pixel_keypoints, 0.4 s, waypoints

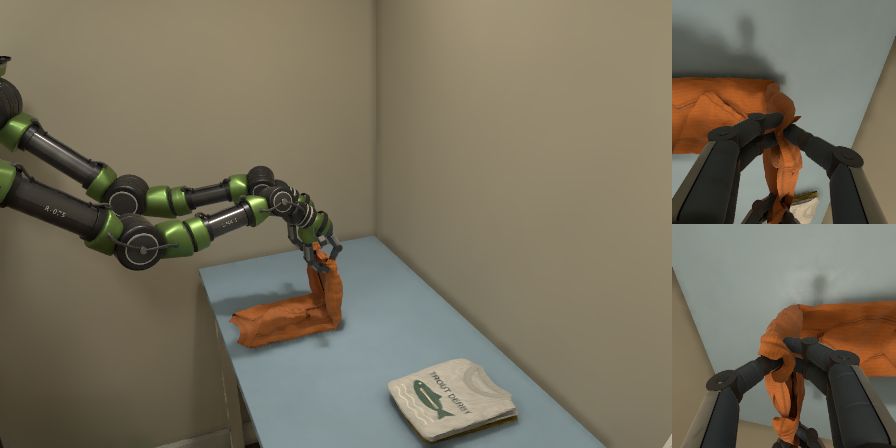R -24 109 1540, 26 85 46, -90 38 -21, 0, tips 0 -6 141, 12 7 143, -12 7 143. L -73 57 1657, 26 85 46, 90 -39 21, 0, tips 0 7 141, 12 -9 144, -12 -9 144. Base. Camera 1693, -3 -92 -39

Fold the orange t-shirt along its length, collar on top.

R475506499490561499484566499t500517490i500487494m500486493 L458477499474529499467533499t500483490i500515493m500515493
